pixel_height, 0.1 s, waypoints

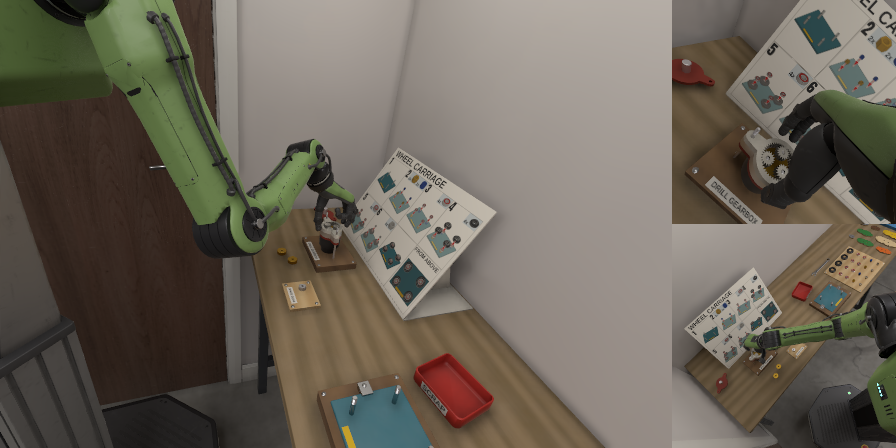R 44 433 803, 0 100 0, 85 0 52, 66, tips 15 6 124, 24 87 126, 6 87 125, -10 40 66. Base. Camera 533, 6 47 88, 99 -12 0

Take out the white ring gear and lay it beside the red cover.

R331224096499498500501t500499500i500500500m500500500r500500500 B500500500
